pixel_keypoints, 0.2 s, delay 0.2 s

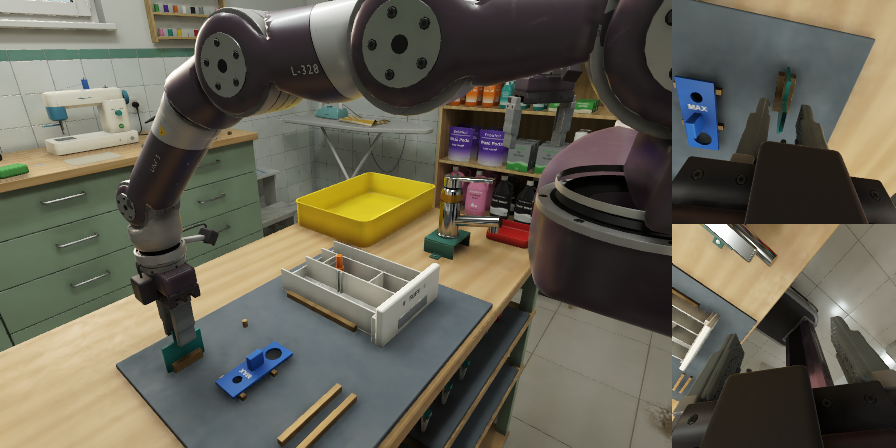R 394 -167 769, 2 91 41, 99 -8 13, 94. L -251 171 621, 3 92 39, -75 -24 62, 30. Base. Camera 473, -3 -92 -40

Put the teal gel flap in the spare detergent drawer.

R708278500 L329559500341652485347660515 B500500500
